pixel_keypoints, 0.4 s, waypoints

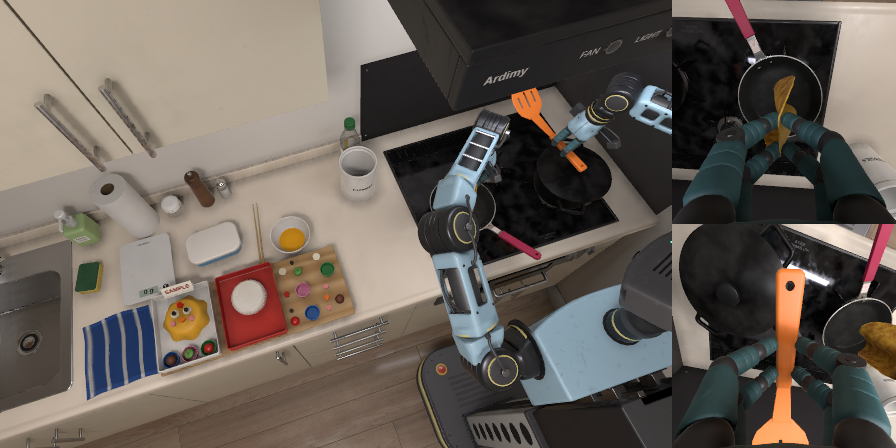R 629 -219 1094, -4 33 94, -83 52 -22, 15, tips 19 -13 130, 19 18 131, -19 15 131, -19 -14 131. L 382 -128 1124, 10 45 89, -94 33 -6, 0, tips 19 4 132, 19 -9 133, -19 -8 132, -19 6 131. Base. Camera 2061, -5 -45 -89

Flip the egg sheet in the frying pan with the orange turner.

R754343500728378498723383501t500527484i501458471m501457468r501540472 L679382505661418508668417507t500486493i500522489m500520490r500482491 B500500500
